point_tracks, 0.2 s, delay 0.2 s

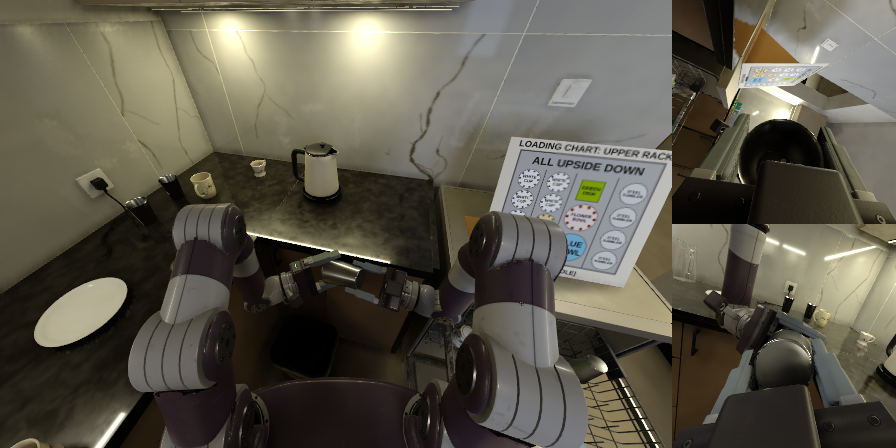R 45 135 569, -95 -27 19, 31 -91 27, 57. L 5 118 620, 93 -30 20, -19 -87 -45, 71. Base. Head 0 43. Camera 1467, 0 -73 -68
0: (400.1, 291.4, 0.546)
1: (348.3, 291.2, 0.558)
2: (357.2, 261.5, 0.579)
10: (295.0, 281.0, 0.597)
11: (333.8, 252.2, 0.600)
12: (339.9, 278.1, 0.641)
base: (0.000, 0.000, 0.000)
head: (0.001, 0.751)

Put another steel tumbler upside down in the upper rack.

0: (399.8, 291.3, 0.545)
1: (348.6, 289.2, 0.559)
2: (356.3, 263.3, 0.578)
10: (294.8, 281.0, 0.596)
11: (333.9, 253.6, 0.601)
12: (339.4, 276.8, 0.638)
base: (-0.002, -0.042, -0.002)
